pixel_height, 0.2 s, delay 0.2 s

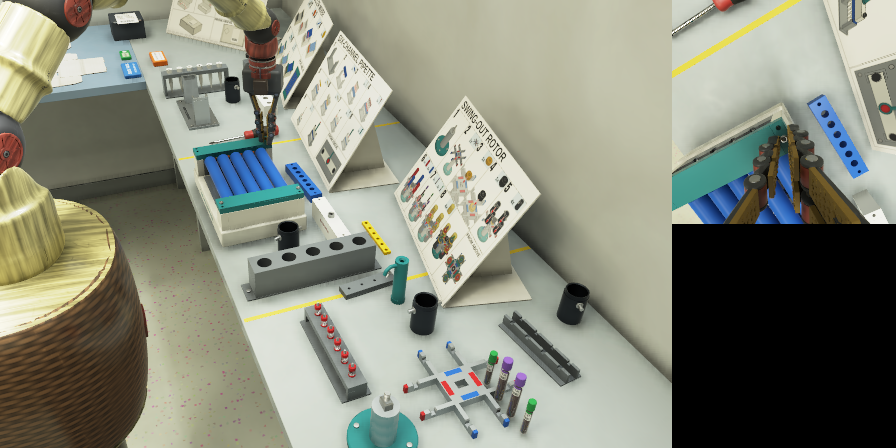R -156 762 1428, 0 100 0, 100 0 -7, 9. Base. Camera 886, 2 59 81, 100 -3 0

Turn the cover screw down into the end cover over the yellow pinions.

R266133124500446500504 B500500500
